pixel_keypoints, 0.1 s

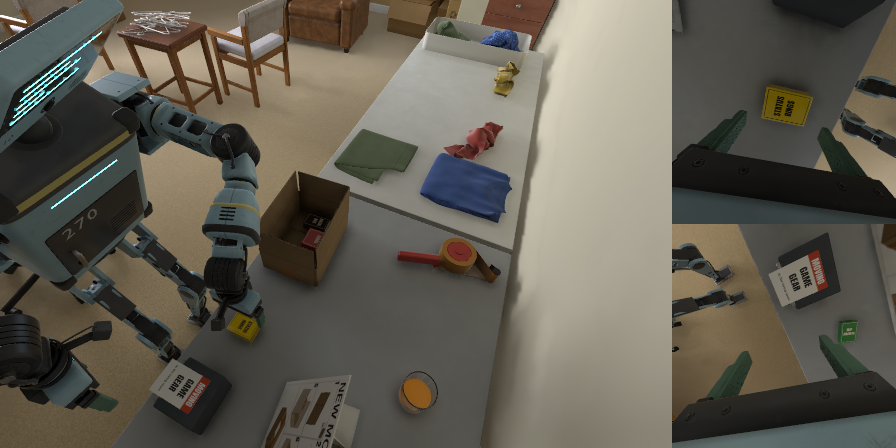R -448 299 606, -2 62 78, 81 46 -35, 94. L -243 236 861, -4 63 78, -91 -34 23, 99. Base. Camera 905, 3 -63 -78

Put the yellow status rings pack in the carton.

R216712500242712500276770500 L401611536391628532428654533 B500500500
